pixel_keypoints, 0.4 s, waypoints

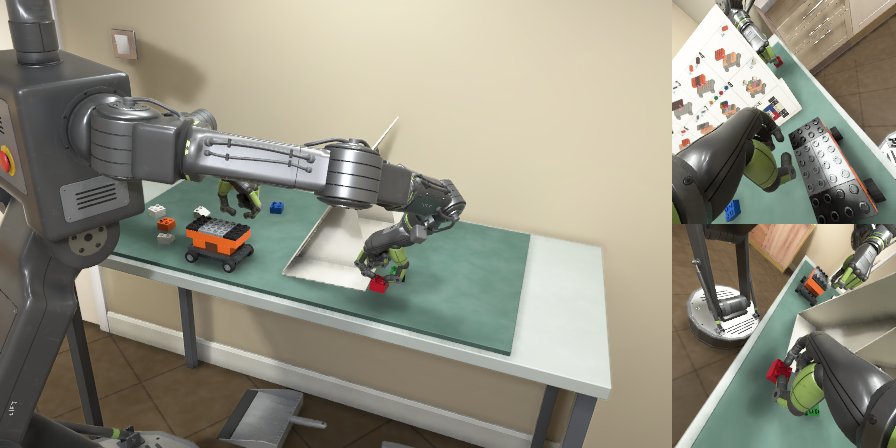R 90 117 1174, -3 89 45, -93 -20 32, 7, tips 18 32 106, 18 63 107, 7 45 63, -10 42 56, -22 42 51. L -217 -14 1303, -4 89 45, -94 -18 28, 9, tips 18 -30 107, 18 -64 108, 6 -44 70, -9 -40 63, -21 -39 58. Base. Camera 693, 4 -89 -45

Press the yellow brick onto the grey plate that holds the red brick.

R480484448483568451474565450t501507497i501494497m500500500r500500500l500500500 L401393602396460595410461601t500501500i500499500m500500504r499499503l500500502 B500500500
